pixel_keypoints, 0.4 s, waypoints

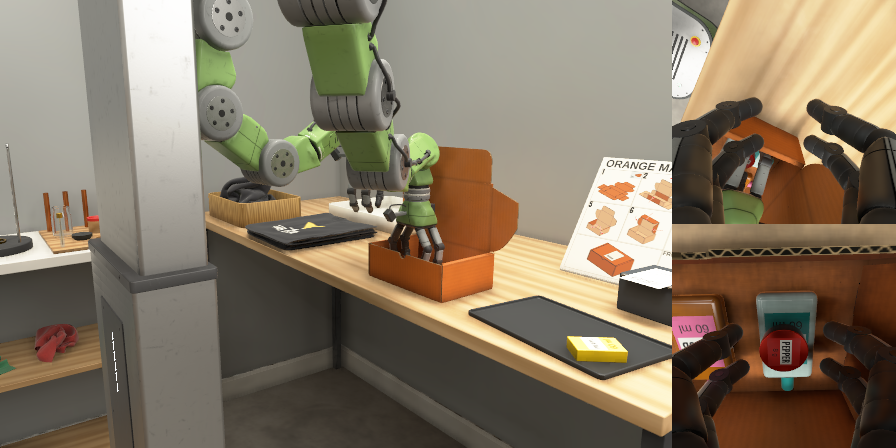R 184 90 1282, 1 98 22, -57 -17 80, 68, tips 18 -42 146, 18 41 146, -18 41 146, -18 -41 146. L 77 -49 1377, 5 96 27, 42 -27 87, 37, tips 18 26 146, 18 -26 147, -18 -26 146, -18 27 147. Base. Camera 1211, -1 -98 -21

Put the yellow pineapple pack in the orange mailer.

R580474498593557495565543500t499498500i500503500m500502500r500497500 L528398500535464502525474498i500500500m500500500r500500500 B500500500
